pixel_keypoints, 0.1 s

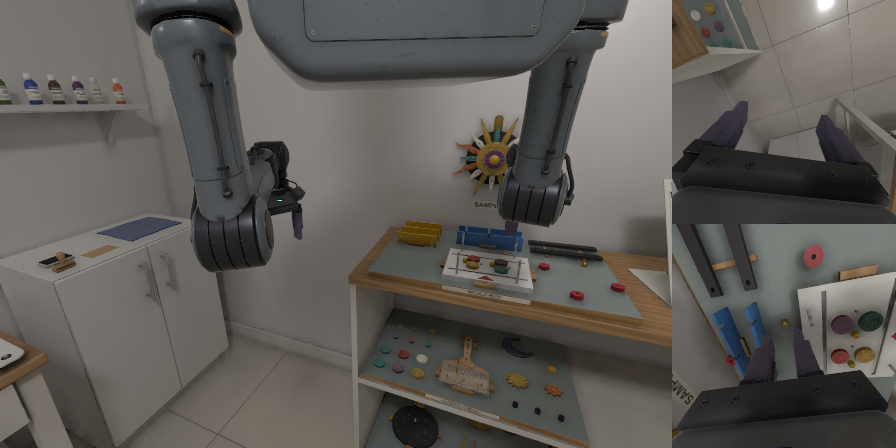R 507 11 947, 7 90 43, -42 42 -81, 28. L -143 38 834, 4 94 33, -82 22 -53, 94. Base. Camera 456, -4 -94 -33

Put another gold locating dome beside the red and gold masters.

R680461528672515518674524517 L439453499423529499463513499 B500500500
